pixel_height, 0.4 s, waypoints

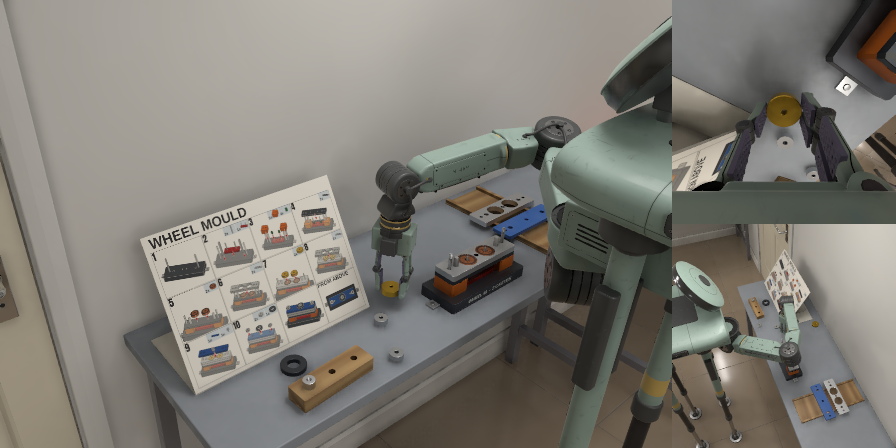R 122 814 1135, 0 100 0, 93 0 -36, 42. Base. Camera 865, 0 50 86, 100 0 0

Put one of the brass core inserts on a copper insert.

R407249132500512500492 B500500500
